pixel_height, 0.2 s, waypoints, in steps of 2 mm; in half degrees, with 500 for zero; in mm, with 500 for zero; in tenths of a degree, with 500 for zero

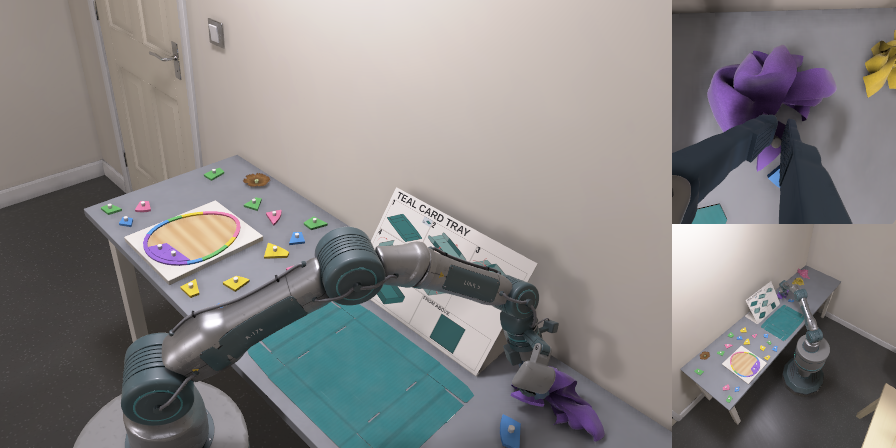R 489 962 766, 38 90 -23, 13 -29 -95, 10. Base. Camera 1768, 3 57 82, 100 -5 0

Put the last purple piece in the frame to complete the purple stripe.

R525380415500495500496
